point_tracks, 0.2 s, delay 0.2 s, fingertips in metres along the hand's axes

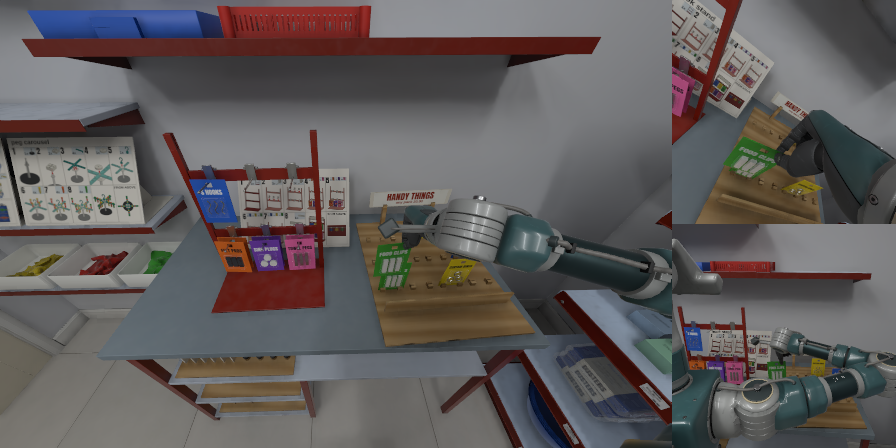R 162 41 516, -2 60 80, 2 -80 60, 0, tips 15 40 124, 17 52 126, 7 45 64, -10 42 57, -22 41 52. Base. Camera 628, 0 -78 -62
0: (422.5, 206.6, 0.420)
1: (406.1, 244.6, 0.510)
2: (404.7, 237.2, 0.522)
3 thumb: (0.015, 0.040, 0.124)
4 index: (0.017, 0.052, 0.126)
5 middle: (0.007, 0.045, 0.064)
6 ring: (-0.010, 0.042, 0.057)
7 little: (-0.022, 0.041, 0.052)
base: (0.000, 0.000, 0.000)

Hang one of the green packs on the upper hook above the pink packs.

0: (375.1, 185.6, 0.397)
1: (366.1, 229.1, 0.487)
2: (365.6, 221.7, 0.499)
3 thumb: (0.016, 0.048, 0.122)
4 index: (0.018, 0.044, 0.123)
6 ring: (-0.010, 0.041, 0.058)
